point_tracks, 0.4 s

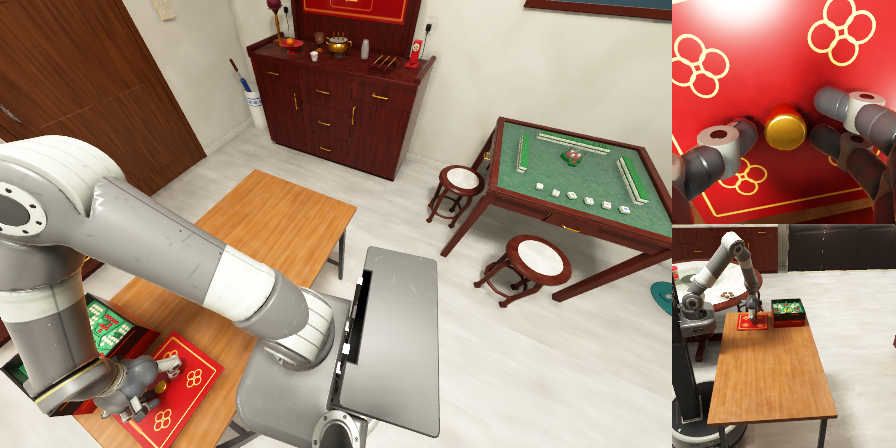R -495 450 631, -2 61 79, -70 56 -45, 40, tips 0 -33 176, 30 30 178, 0 30 178, -30 119 162. Base. Head -76 53. Camera 812, 0 -60 -80
0: (129.3, 380.2, 0.536)
1: (170.1, 373.6, 0.645)
2: (147.8, 392.1, 0.618)
3: (0.000, -0.033, 0.176)
4: (0.030, 0.030, 0.178)
5: (0.000, 0.030, 0.178)
6: (-0.030, 0.119, 0.162)
base: (0.000, 0.000, 0.000)
head: (-1.321, 0.929)

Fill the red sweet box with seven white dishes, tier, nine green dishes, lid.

0: (129.3, 380.2, 0.536)
1: (168.4, 374.8, 0.642)
2: (149.5, 390.6, 0.619)
3: (0.000, -0.029, 0.176)
4: (0.030, 0.025, 0.178)
5: (0.000, 0.025, 0.178)
6: (-0.030, 0.125, 0.157)
